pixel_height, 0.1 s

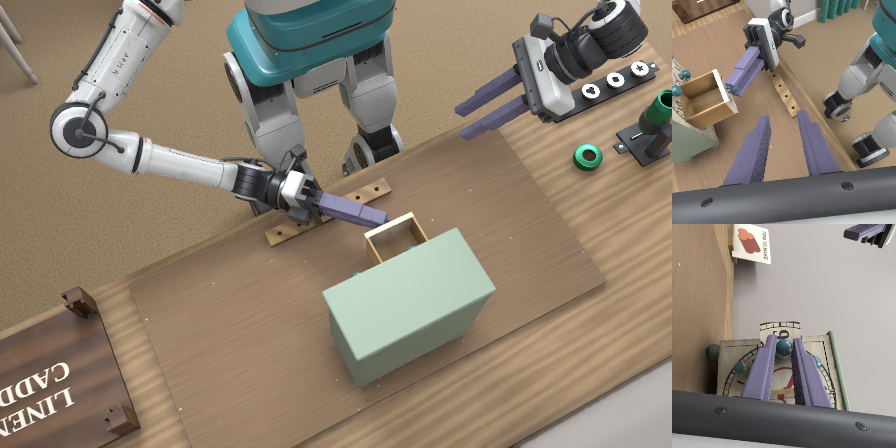R 67 1004 467, 92 -13 -37, -18 -98 -9, 20. L 205 882 588, -67 74 -7, -11 0 99, 35. Base. Camera 1147, -1 91 42, 100 1 0

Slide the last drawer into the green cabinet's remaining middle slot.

R382224142500500500480 L466120265 B500500500
